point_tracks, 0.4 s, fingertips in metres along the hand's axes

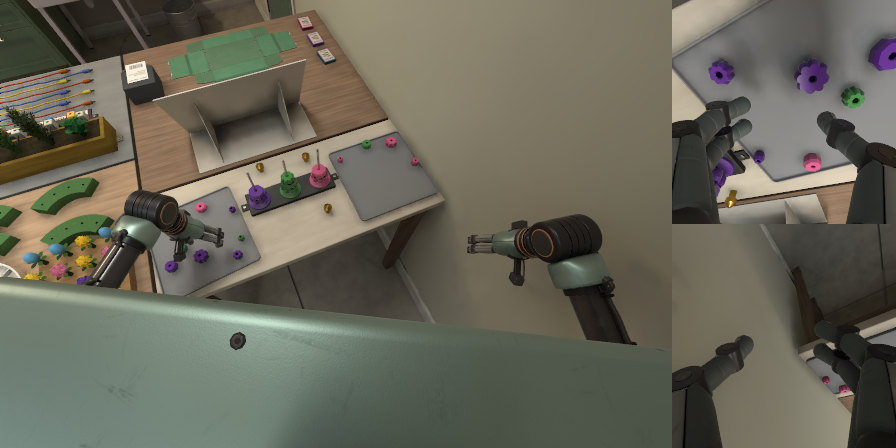R 375 57 689, 3 14 99, -99 -10 5, 57, tips 0 -38 146, 12 36 147, -12 36 146. L -370 47 792, 0 32 95, -100 2 -1, 62, tips 0 40 146, 12 -38 147, -12 -38 147. Base. Camera 815, 0 -44 -90
0: (519.0, 242.8, 0.570)
1: (505.1, 248.1, 0.687)
2: (473.0, 245.0, 0.690)
3 thumb: (0.000, -0.038, 0.146)
4 index: (0.012, 0.036, 0.147)
5 middle: (-0.012, 0.036, 0.146)
10: (180.8, 226.4, 0.678)
11: (188.1, 240.2, 0.791)
12: (217.4, 239.4, 0.792)
13 thumb: (0.000, 0.040, 0.146)
14 index: (0.012, -0.038, 0.147)
15 middle: (-0.012, -0.038, 0.147)
base: (0.000, 0.000, 0.000)

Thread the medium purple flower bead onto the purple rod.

0: (518.9, 242.7, 0.570)
1: (505.1, 248.1, 0.687)
2: (472.7, 244.9, 0.690)
5 middle: (-0.012, 0.037, 0.146)
10: (169.1, 239.4, 0.688)
11: (177.8, 251.6, 0.800)
12: (207.1, 250.2, 0.802)
15 middle: (-0.012, -0.039, 0.147)
base: (0.000, 0.000, -0.001)
